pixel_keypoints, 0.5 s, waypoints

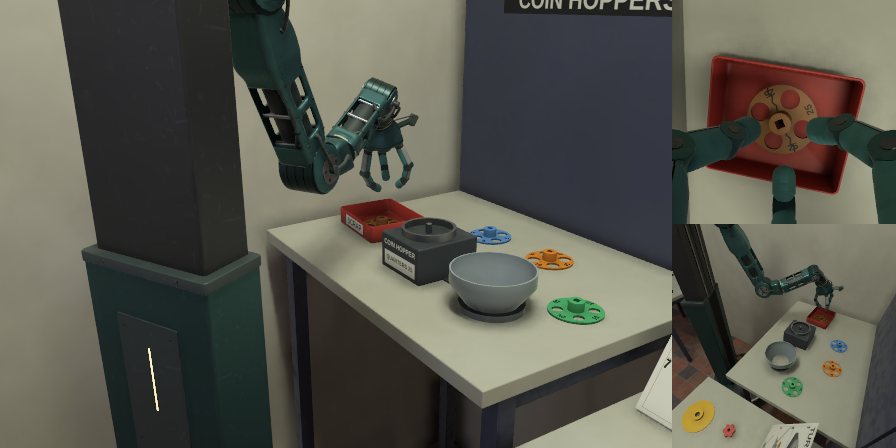R 118 -99 1501, 16 84 52, 6 52 -85, 39, tips 0 -28 152, 24 14 152, -24 14 152. Base. Camera 534, -3 -94 -34

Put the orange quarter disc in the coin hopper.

R585365454593426459596449455t500499500i501501500m500501500 B500500500
